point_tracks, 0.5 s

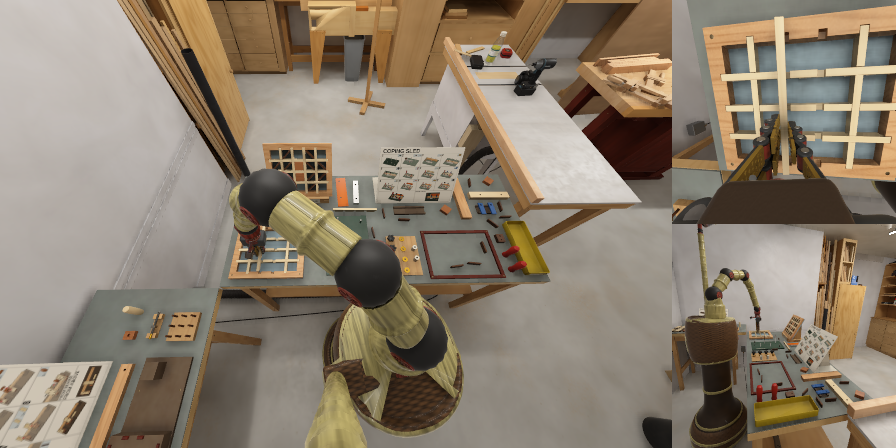R -352 125 1037, -13 46 88, 99 4 13, 11. Base. Camera 1887, 1 -50 -87
0: (254.0, 239.8, 0.931)
1: (255.4, 249.9, 1.035)
2: (262.4, 250.1, 1.039)
base: (0.000, 0.000, 0.000)

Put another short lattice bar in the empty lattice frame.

0: (254.6, 242.0, 0.940)
1: (257.1, 251.8, 1.044)
2: (261.6, 252.0, 1.046)
